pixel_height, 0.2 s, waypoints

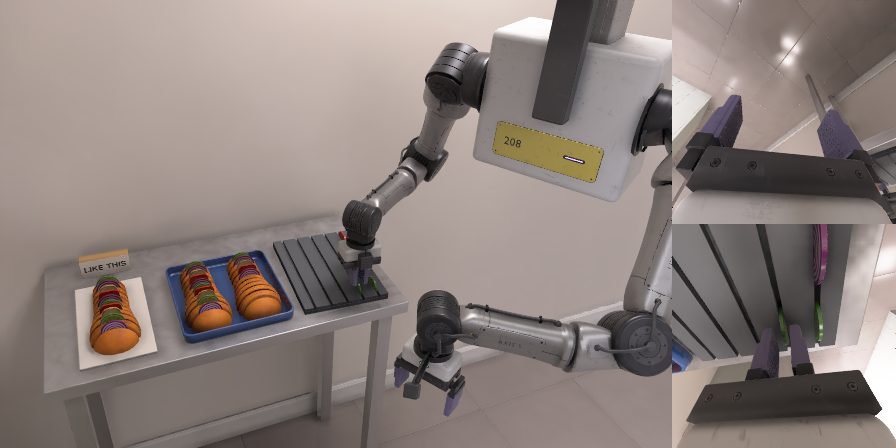R 86 867 1175, -1 100 0, 94 1 33, 17. L 196 811 755, 0 100 0, -79 0 62, 94. Camera 917, 2 52 85, 100 -4 0

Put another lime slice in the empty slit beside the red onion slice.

R357279042500500500497 L425390106
